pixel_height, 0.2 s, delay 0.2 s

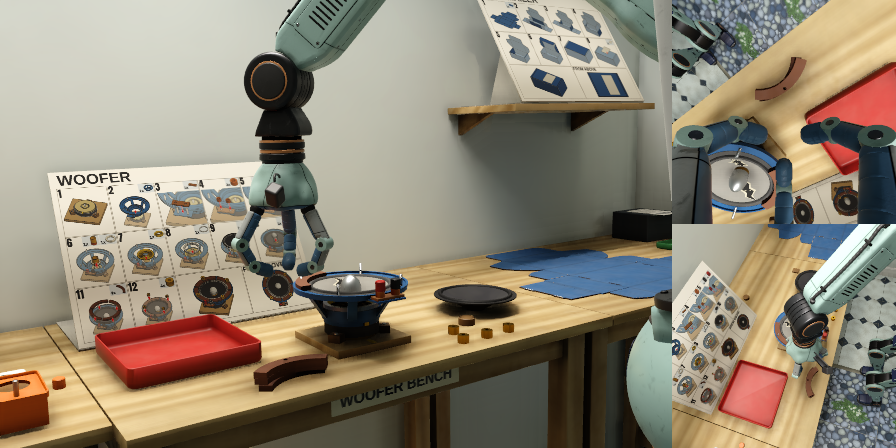R -72 188 897, -1 100 1, -85 -1 53, 38, tips 0 -27 132, 23 13 132, -23 14 133. Base. Camera 321, 0 14 99, 100 3 0

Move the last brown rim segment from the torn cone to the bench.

R295253140500470499500t500500500i500500500m500500500 B500500500
